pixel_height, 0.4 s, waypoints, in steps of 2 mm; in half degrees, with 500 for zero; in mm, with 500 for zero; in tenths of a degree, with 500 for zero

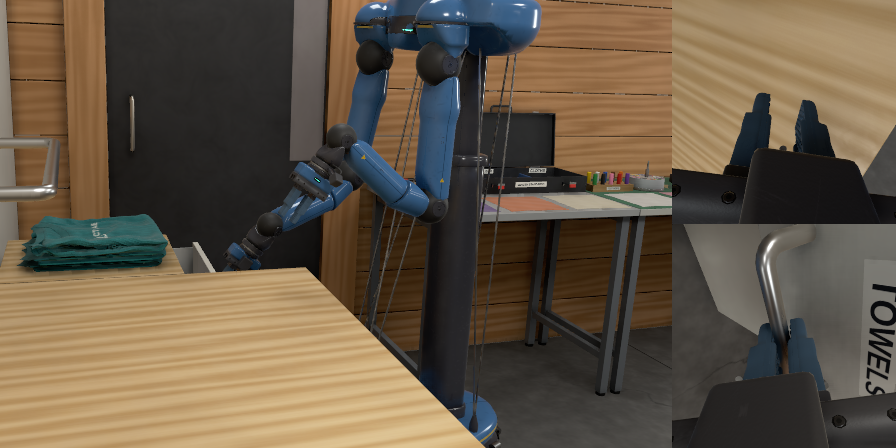R -298 692 2082, -59 78 -21, -74 -63 -26, 12. L -96 413 1815, -54 82 -18, 78 57 27, 24. Base. Camera 1384, 1 23 97, 100 -4 0

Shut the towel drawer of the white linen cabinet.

R204287345500501500495 L288214485500500500500
